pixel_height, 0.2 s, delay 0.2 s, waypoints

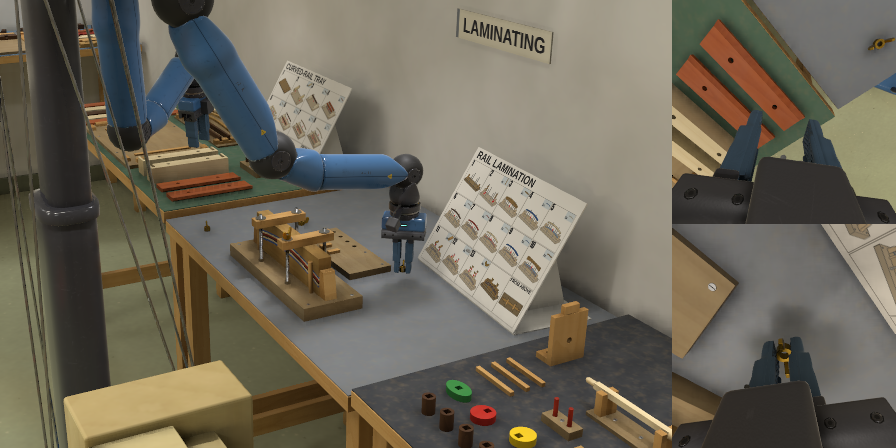R 157 889 2042, 0 100 0, 99 0 -17, 15. L -355 738 2522, 4 100 9, -40 10 -91, 44. Base. Camera 935, 0 36 93, 100 -1 0

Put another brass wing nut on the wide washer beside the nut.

R371242106500501500485 L198138197 B500499500
